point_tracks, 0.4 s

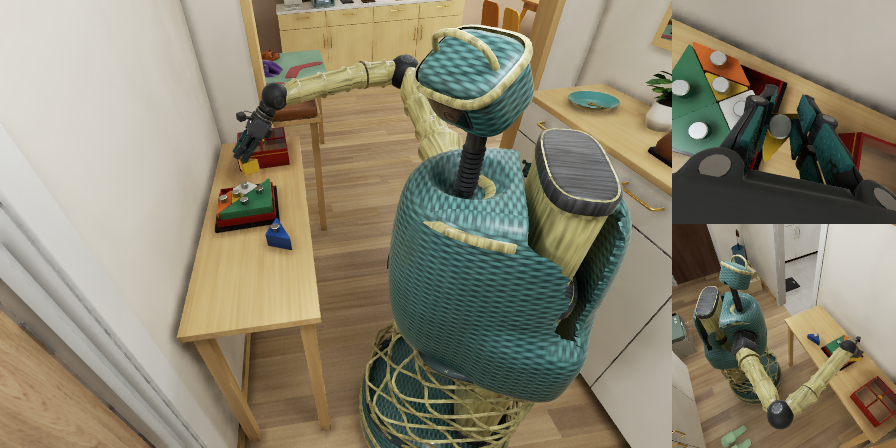R -331 -249 1251, -57 72 40, -26 -62 74, 26. Base. Camera 775, -5 -76 -65
0: (257.5, 123.9, 1.203)
1: (241.3, 155.2, 1.234)
2: (240.4, 149.0, 1.268)
base: (0.000, 0.000, 0.000)

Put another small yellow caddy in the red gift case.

0: (262.2, 124.1, 1.211)
1: (249.1, 157.2, 1.230)
2: (245.1, 153.1, 1.254)
